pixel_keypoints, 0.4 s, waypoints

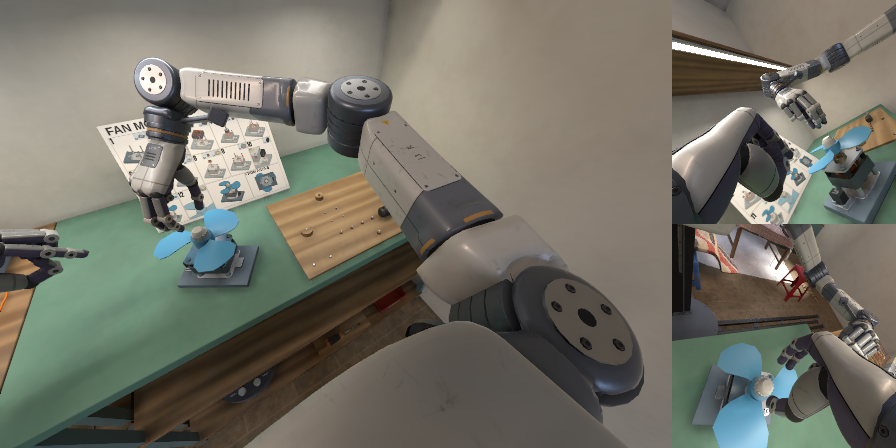R -299 -19 452, 0 69 72, -31 69 -65, 46, tips 15 16 124, 24 77 125, 6 77 125, -10 40 66, -21 39 60. L -447 53 390, 56 -4 83, -39 87 31, 0, tips 21 -44 81, 17 -48 125, 6 -44 75, -10 -40 66, -22 -39 60. Base. Camera 510, 0 -69 -73

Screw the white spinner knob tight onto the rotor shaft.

R292351377351434411319470392t500499500i500500500m500500500r500500499l500500500 Lt500500500i500500501m500500501r500500501l500500500 B500500500
